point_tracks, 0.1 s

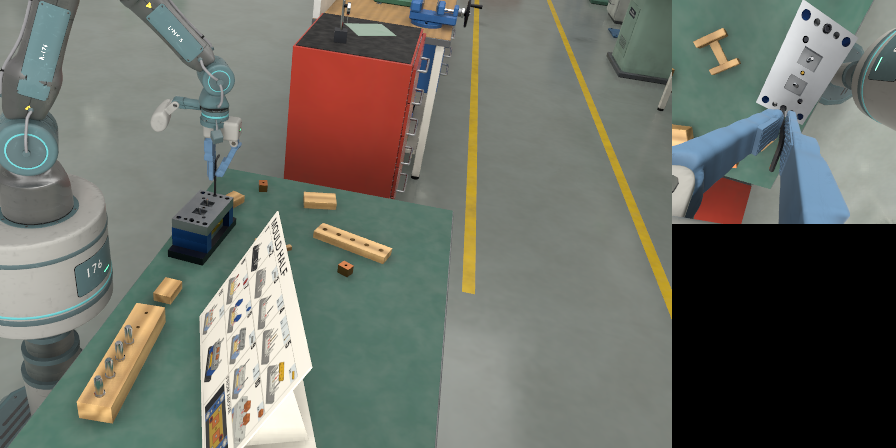R -298 -123 1578, -11 85 51, -99 -13 1, 4. Base. Camera 924, 11 -84 -53
0: (214.1, 127.3, 1.517)
1: (218.3, 173.3, 1.578)
2: (208.8, 172.1, 1.579)
base: (0.000, 0.000, 0.000)

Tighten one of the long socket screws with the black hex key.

0: (213.6, 127.9, 1.517)
1: (217.5, 173.2, 1.581)
2: (209.3, 173.4, 1.576)
